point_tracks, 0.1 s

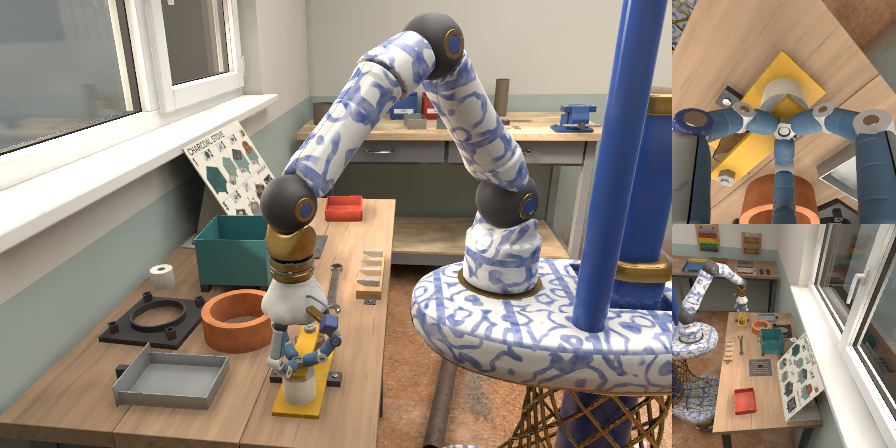R -56 208 746, 2 94 35, -100 4 -6, 13, tips 0 -15 132, 12 8 132, -12 7 132. Base. Camera 523, -2 -93 -36
0: (292.9, 292.2, 0.703)
1: (308.1, 363.7, 0.746)
2: (285.8, 365.0, 0.745)
3: (0.000, -0.015, 0.132)
4: (0.012, 0.008, 0.132)
5: (-0.012, 0.007, 0.132)
base: (0.000, 0.000, 0.000)

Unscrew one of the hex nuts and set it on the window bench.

0: (293.5, 292.4, 0.703)
1: (303.5, 362.1, 0.751)
2: (291.5, 366.7, 0.741)
3: (0.000, -0.011, 0.129)
4: (0.006, 0.003, 0.128)
5: (-0.006, 0.004, 0.128)
